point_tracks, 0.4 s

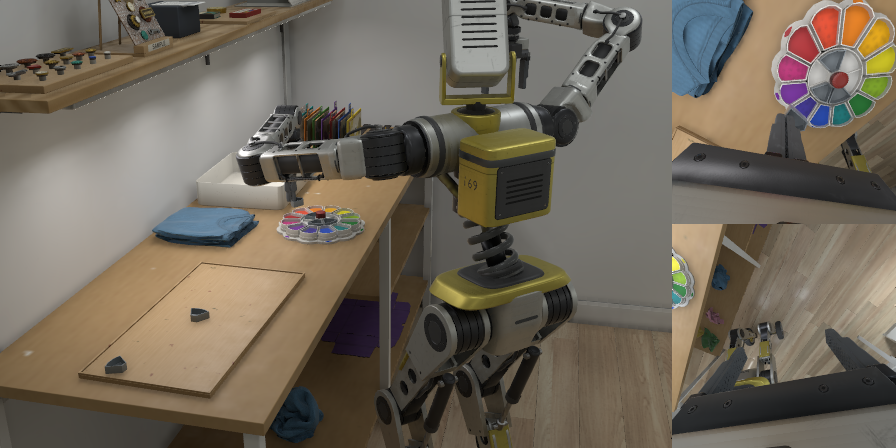R 434 -355 2098, 2 93 36, 88 -19 43, 110. L -117 -72 2103, 2 93 36, 99 -7 13, 1. Base. Camera 1588, -2 -93 -36
0: (505.4, 38.4, 2.055)
1: (482.7, 88.4, 2.070)
2: (522.7, 82.7, 2.126)
10: (287.9, 150.5, 2.061)
11: (294.0, 195.0, 2.105)
12: (286.0, 195.6, 2.102)
base: (0.000, 0.000, 0.000)

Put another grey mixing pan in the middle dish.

0: (505.5, 38.4, 2.055)
1: (482.7, 88.4, 2.070)
2: (522.7, 82.7, 2.126)
10: (300.3, 155.6, 2.131)
11: (305.7, 198.4, 2.176)
12: (298.3, 199.0, 2.173)
